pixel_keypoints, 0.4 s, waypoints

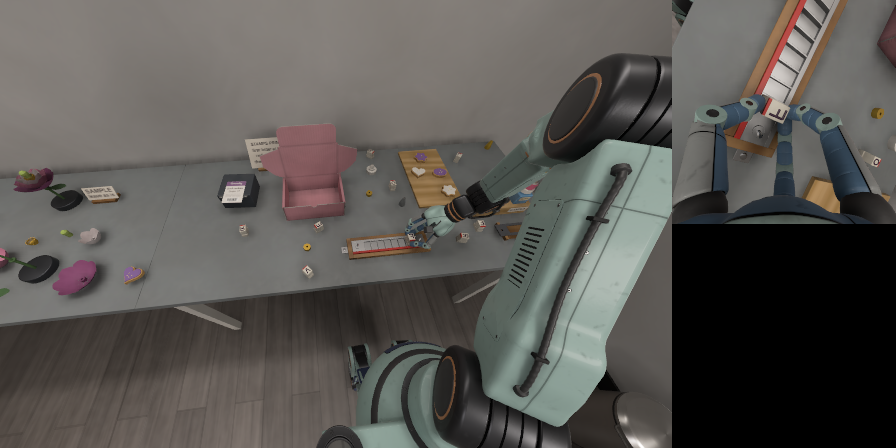R 253 34 755, -51 42 75, -12 -90 43, 18, tips 0 -32 147, 7 6 147, -7 5 147. Base. Head -6 57. Camera 700, 0 -54 -84

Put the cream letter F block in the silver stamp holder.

R604491504575524501571505506t500494500i503501500m497501500 B500500500
